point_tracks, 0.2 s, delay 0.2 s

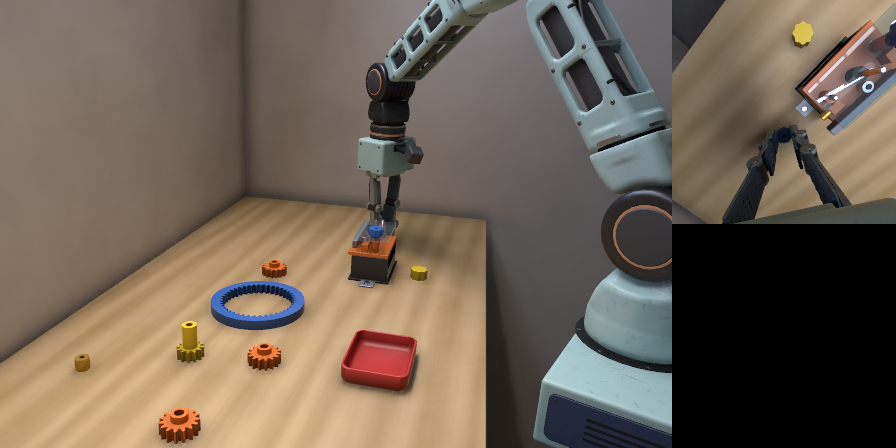R 87 18 1145, -3 95 31, -70 20 -69, 23. Base. Camera 397, 3 -95 -31
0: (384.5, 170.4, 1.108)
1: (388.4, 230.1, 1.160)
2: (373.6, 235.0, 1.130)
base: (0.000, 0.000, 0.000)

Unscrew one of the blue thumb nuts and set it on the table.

0: (384.3, 172.2, 1.108)
1: (384.3, 233.2, 1.152)
2: (377.1, 235.3, 1.139)
